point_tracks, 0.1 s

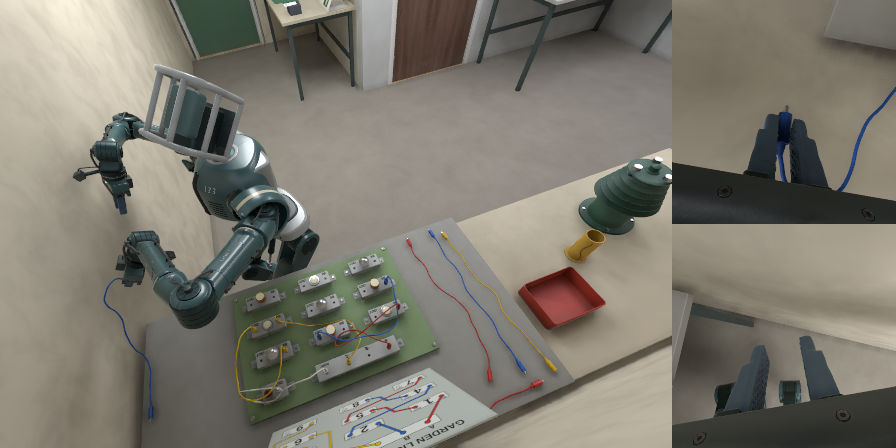R -739 -56 1029, -22 79 57, -70 -54 47, 30. L -643 176 932, -57 61 56, 25 77 -59, 12. Base. Camera 1005, -9 -59 -80
0: (113.1, 176.0, 0.960)
1: (122.7, 210.5, 1.017)
2: (117.3, 203.0, 1.041)
10: (136.2, 258.7, 0.865)
11: (127.7, 284.1, 0.922)
12: (129.4, 275.0, 0.941)
base: (0.000, 0.000, 0.000)

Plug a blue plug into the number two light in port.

10: (136.2, 258.7, 0.865)
11: (128.1, 282.4, 0.926)
12: (129.1, 276.7, 0.937)
base: (-0.001, 0.002, 0.016)
